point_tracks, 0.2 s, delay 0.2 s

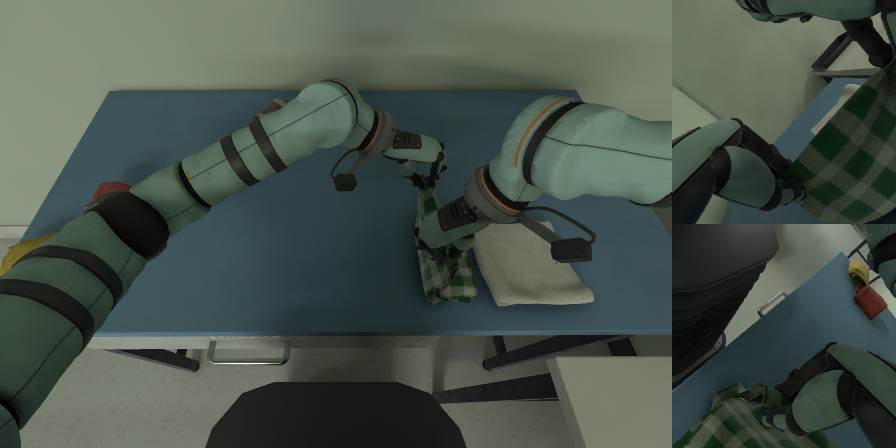R 148 46 428, 26 50 82, -97 14 22, 0, tips 13 29 106, 18 41 105, 2 42 106. L 147 -67 496, 38 48 79, -93 20 32, 0, tips 13 -31 105, 18 -42 105, 5 -42 106. Base. Head 0 48. Camera 1298, 0 -52 -86
0: (443.8, 209.5, 0.329)
1: (448.9, 255.3, 0.425)
2: (433.7, 257.0, 0.430)
3: (0.013, 0.029, 0.106)
4: (0.018, 0.041, 0.105)
5: (0.002, 0.042, 0.106)
10: (413.3, 127.7, 0.400)
11: (420.0, 183.0, 0.499)
12: (432.6, 180.0, 0.492)
13: (0.013, -0.031, 0.105)
14: (0.018, -0.042, 0.105)
15: (0.005, -0.042, 0.106)
base: (0.000, 0.000, 0.000)
head: (0.000, 0.839)

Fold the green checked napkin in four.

0: (404.9, 223.1, 0.351)
1: (424.5, 262.3, 0.445)
2: (410.5, 264.2, 0.450)
3: (0.017, 0.062, 0.090)
4: (0.015, 0.023, 0.096)
5: (0.004, 0.030, 0.100)
10: (386.0, 142.3, 0.422)
11: (400.7, 192.1, 0.519)
12: (412.5, 189.1, 0.512)
13: (0.016, -0.061, 0.091)
14: (0.016, -0.023, 0.096)
15: (0.004, -0.031, 0.100)
